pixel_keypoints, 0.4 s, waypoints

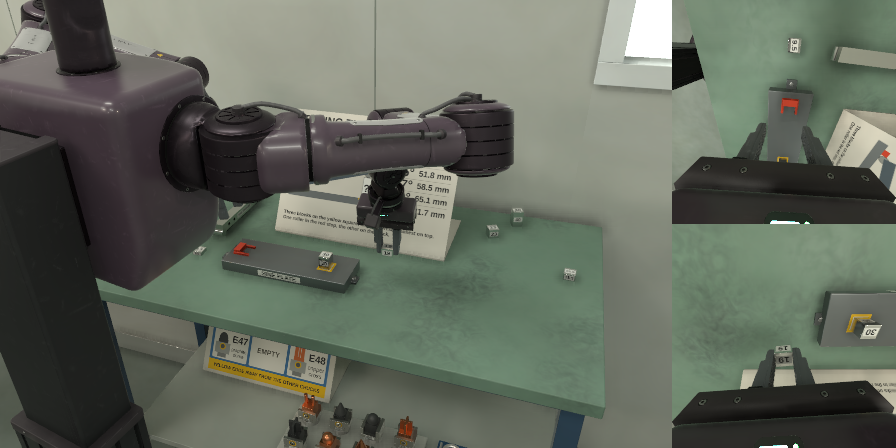R 107 47 1225, 9 74 66, -96 -11 25, 23. L -228 -36 1279, 22 88 42, 35 -48 81, 50. Camera 744, -3 -87 -50

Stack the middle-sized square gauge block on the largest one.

R502449506512518507503516504 L376397500402463500386485500
